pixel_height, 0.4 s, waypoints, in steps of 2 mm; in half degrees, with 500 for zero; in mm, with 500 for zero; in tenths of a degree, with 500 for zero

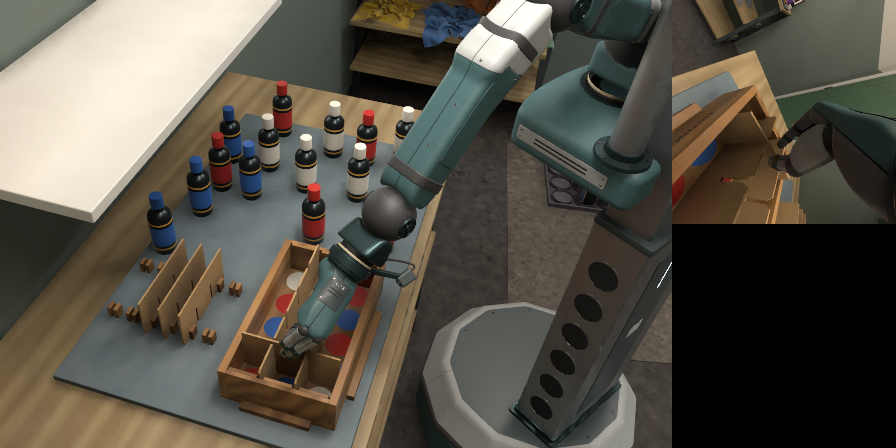R -35 780 571, -51 86 8, -34 -12 -93, 5, tips 15 32 124, 15 62 125, 7 42 72. Base. Camera 1690, 3 69 73, 100 -4 0

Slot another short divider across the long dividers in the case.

R278323466484521487501t500500500i500499500m500501502 B500500500
